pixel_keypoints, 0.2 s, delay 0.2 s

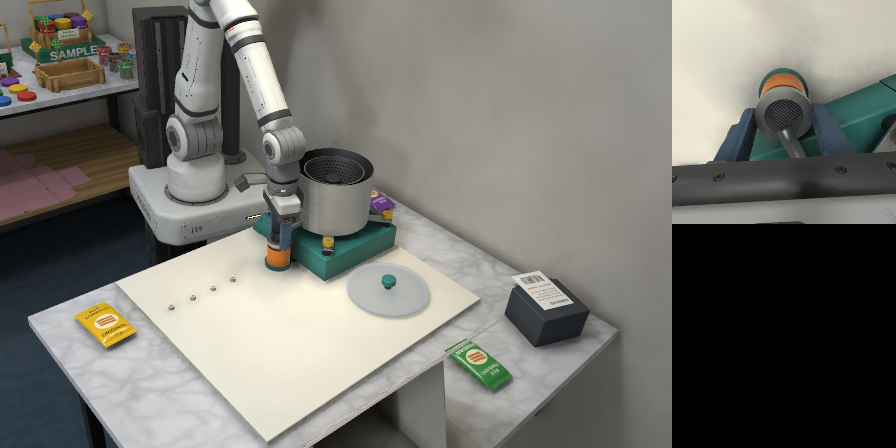R -124 28 1381, -9 83 55, -39 -54 75, 53. Base. Camera 872, 9 -83 -55

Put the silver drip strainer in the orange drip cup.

R445451502448532504438508500
